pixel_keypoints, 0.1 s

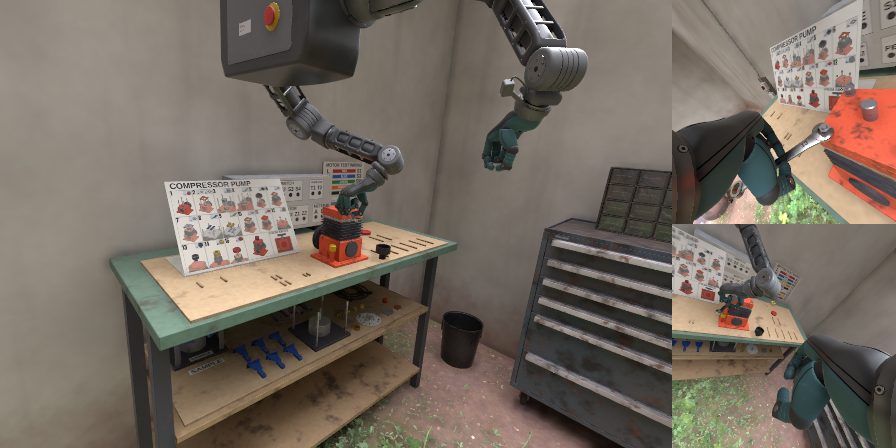R 357 -114 735, -7 97 24, -6 -25 97, 7, tips 17 31 106, 18 62 107, 7 44 74, -10 40 66. L 43 -20 1052, -12 96 24, 96 6 26, 2, tips 18 -34 106, 19 -57 107, 7 -45 62, -10 -43 55. Base. Camera 425, 6 -97 -24

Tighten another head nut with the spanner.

R667339500659423504655422495t500500500i500500500m500500499r500500500 L513434496510490495506489499t500493496i502507496m500500500r500500500 B500500500
